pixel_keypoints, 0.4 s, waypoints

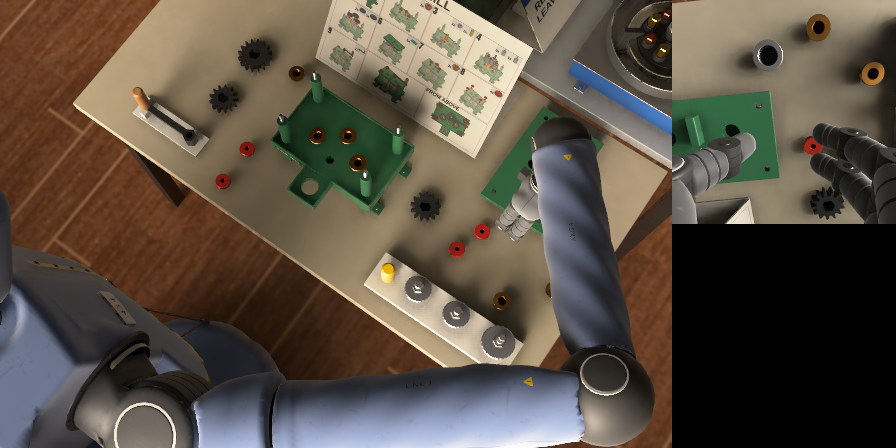R 370 -22 1668, 4 28 96, -71 68 -17, 52, tips 0 -38 177, 15 36 178, -15 37 178. Base. Camera 2509, -5 -27 -96

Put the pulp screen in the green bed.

R744501529743507527718544527t500500500i500500500m500500501 B500500500
